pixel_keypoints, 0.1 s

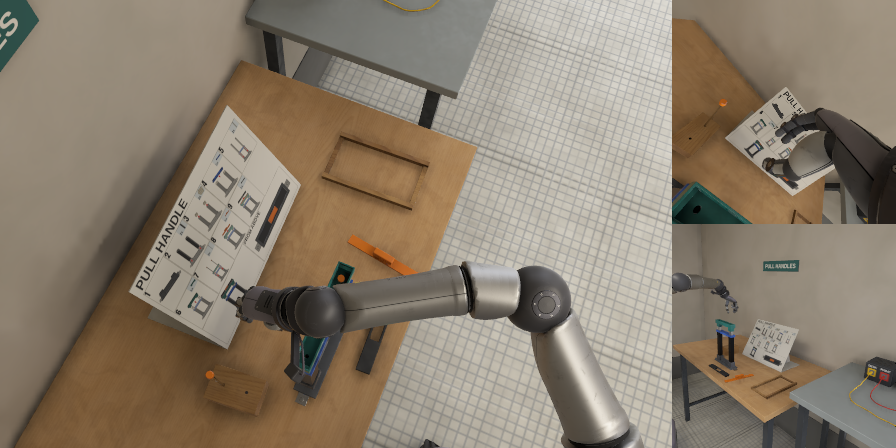R -119 157 1017, -2 37 93, -92 -38 13, 32, tips 13 17 104, 20 62 106, 5 62 105, -8 34 55. Base. Camera 1349, 1 -37 -93

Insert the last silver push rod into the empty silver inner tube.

R387654506411686505383667505t500500500i500500500m500500500r500500500 B500500500
